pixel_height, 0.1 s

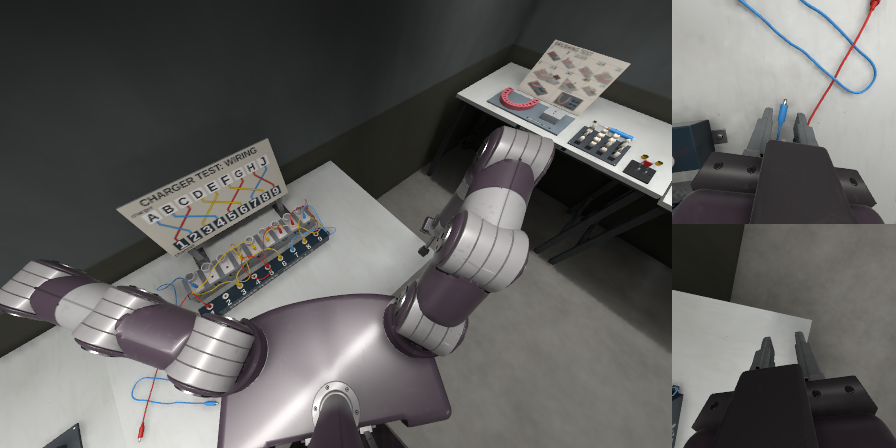R 351 724 415, 22 89 41, 88 0 -48, 32. L -559 869 63, 15 93 -35, -92 0 -39, 32. Base. Camera 907, 0 85 53, 100 0 0

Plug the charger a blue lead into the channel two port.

R431231183500500500500 L172343024501503500500
